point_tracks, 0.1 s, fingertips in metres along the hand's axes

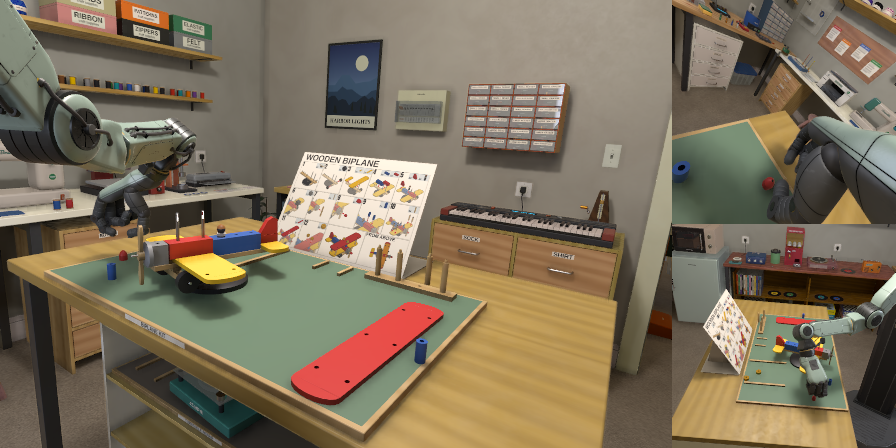R -487 31 971, -6 98 21, -99 -8 13, 14, tips 22 33 129, 23 80 130, 8 53 90, -13 48 79. Base. Camera 332, 5 -97 -22
0: (119.2, 184.3, 0.945)
1: (128.9, 237.1, 0.968)
2: (115.0, 235.8, 0.973)
3 thumb: (0.022, 0.033, 0.129)
4 index: (0.023, 0.080, 0.130)
5 middle: (0.008, 0.053, 0.090)
6 ring: (-0.013, 0.048, 0.079)
base: (0.000, 0.000, 0.000)

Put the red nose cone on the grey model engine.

0: (119.0, 187.1, 0.945)
1: (129.1, 239.8, 0.969)
2: (115.1, 238.5, 0.973)
5 middle: (0.008, 0.053, 0.089)
